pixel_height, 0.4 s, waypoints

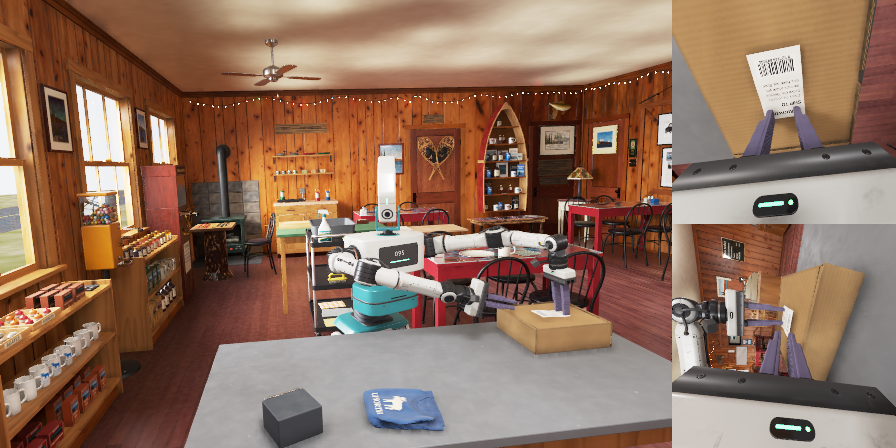R 626 531 1570, 95 26 15, -26 97 -4, 12. L 830 570 1600, 12 99 0, -14 1 99, 36. Base. Camera 672, 0 13 99, 100 4 0

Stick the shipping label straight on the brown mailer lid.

R511303140500500500500 L561309102500500500499 B500500500
